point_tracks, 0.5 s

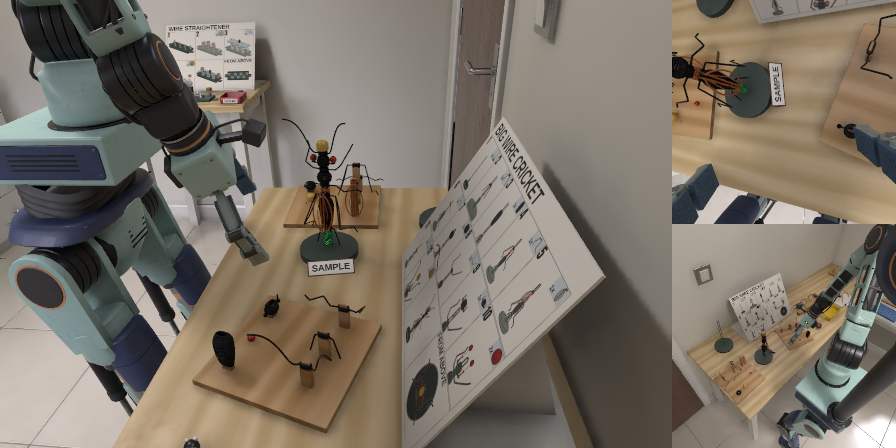R -124 -1 723, 32 59 75, 23 71 -66, 138. Base. Camera 489, -5 -87 -49
0: (214.8, 170.3, 0.633)
1: (248.6, 188.4, 0.775)
2: (261.1, 262.0, 0.670)
base: (0.000, 0.000, 0.000)

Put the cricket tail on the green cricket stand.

0: (225.0, 181.1, 0.587)
1: (290.9, 225.4, 0.698)
2: (252.9, 293.1, 0.567)
